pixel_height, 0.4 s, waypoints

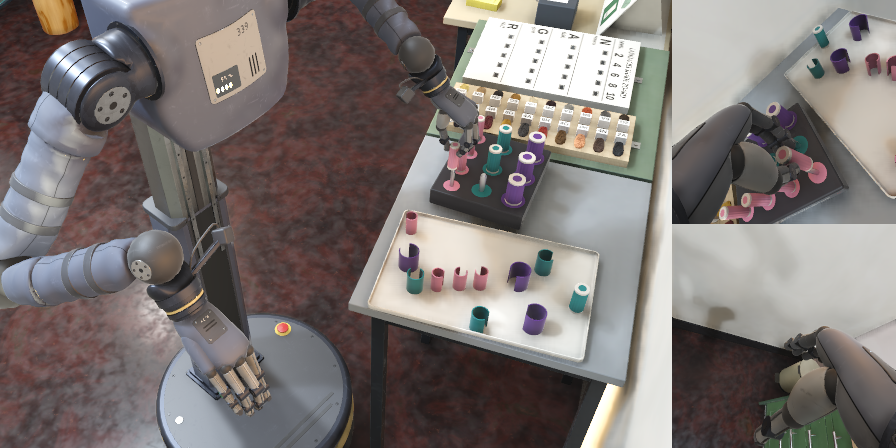R -174 951 617, 0 100 0, 74 0 -67, 96, tips 15 -12 123, 21 106 124, 4 106 125, -13 107 122, -28 104 102. L 225 1067 1252, 0 100 -1, -89 0 45, 13, tips 16 -33 125, 24 -62 125, 6 -60 125, -10 -43 56, -23 -42 51. Base. Camera 1234, -2 72 69, 100 3 0

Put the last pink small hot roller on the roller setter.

R234373283 L455146163500500500487t500487496i499505499m500507497r500500500l501500500 B500500500
